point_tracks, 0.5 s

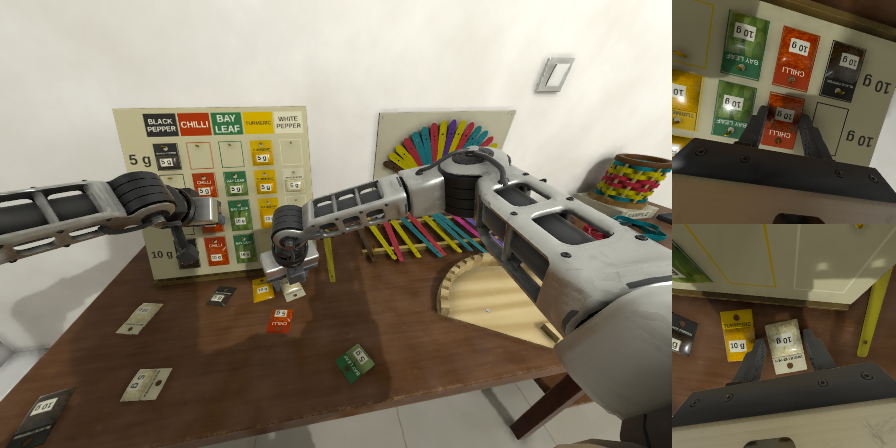R -111 138 543, -16 64 75, 89 -24 39, 53. L -296 -7 520, -12 14 98, -99 9 -14, 45. Base. Camera 420, 0 -85 -53
0: (289.2, 253.5, 0.452)
1: (274.1, 285.3, 0.528)
2: (303.1, 275.1, 0.557)
10: (178.3, 209.8, 0.402)
11: (192.6, 221.1, 0.516)
12: (222.2, 218.7, 0.525)
base: (0.000, 0.000, 0.000)

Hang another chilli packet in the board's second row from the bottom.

0: (289.2, 253.7, 0.452)
1: (276.4, 284.6, 0.530)
2: (301.0, 276.0, 0.555)
10: (178.7, 210.0, 0.403)
11: (189.9, 221.5, 0.516)
12: (225.4, 218.6, 0.526)
